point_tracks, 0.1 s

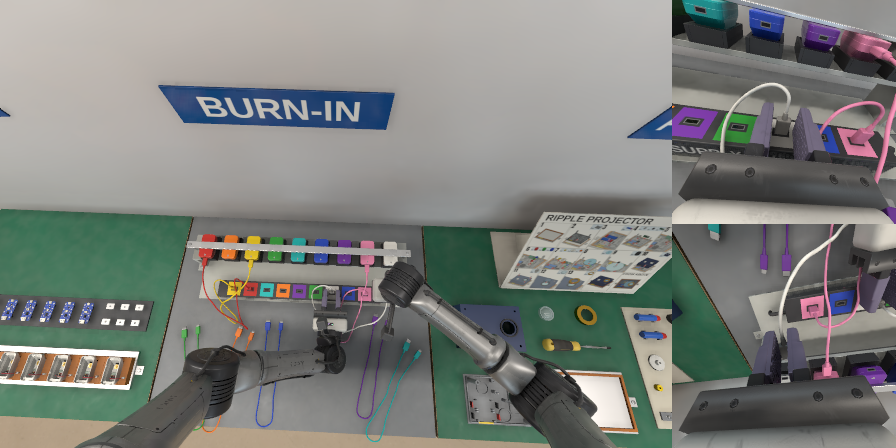R 137 190 770, 0 36 93, -100 -4 1, 11. L -13 211 860, 5 -90 43, 100 4 -2, 26. Base. Head 0 69. Camera 940, 0 -36 -93
0: (395.1, 287.2, 0.658)
1: (392.2, 294.5, 0.770)
2: (380.4, 294.1, 0.770)
10: (328.5, 336.9, 0.809)
11: (338.4, 294.1, 0.860)
12: (323.0, 293.4, 0.861)
base: (0.000, 0.000, 0.000)
head: (-0.001, 1.199)

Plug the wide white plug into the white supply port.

0: (395.1, 287.3, 0.658)
1: (390.1, 294.5, 0.770)
2: (382.4, 294.2, 0.770)
10: (328.2, 342.6, 0.796)
11: (338.3, 299.2, 0.852)
12: (322.7, 298.4, 0.853)
